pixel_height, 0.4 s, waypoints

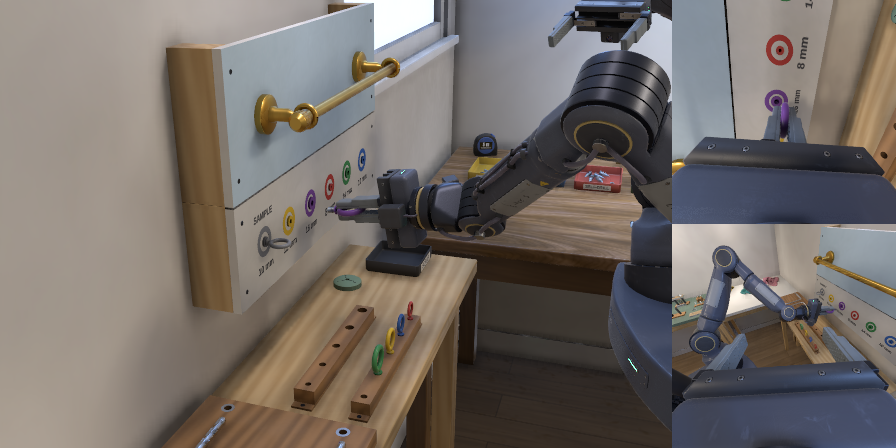R 405 180 1259, -60 35 -72, -76 2 64, 110. L 6 411 1124, -87 17 46, 16 99 -6, 9. Camera 638, -1 36 93, 100 3 0

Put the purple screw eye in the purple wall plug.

R589039458500500500500 L338205230506486517491
